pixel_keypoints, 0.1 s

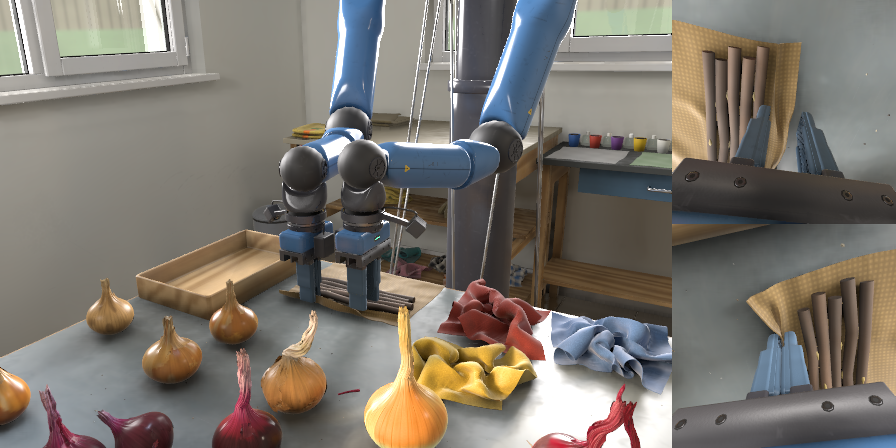R -45 121 1030, 4 95 31, 55 -28 79, 5. L 47 121 964, 3 95 31, -54 28 -79, 30. Base. Camera 452, -3 -95 -31

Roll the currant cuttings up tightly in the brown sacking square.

R470505500470604502476598498 L526499498519611496536593500 B500500500
